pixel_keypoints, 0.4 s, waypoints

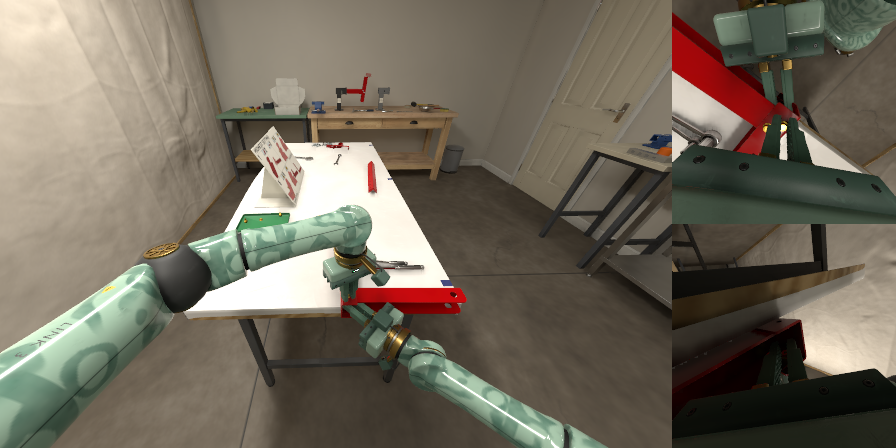R 35 204 570, -73 -40 55, -68 43 -59, 10. L 30 172 549, 0 82 58, -89 27 -37, 10. Base. Head 0 35. Camera 531, 0 -82 -57

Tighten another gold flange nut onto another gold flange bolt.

R553665500515613495510621505 L512550500507605507514603492 B500500500
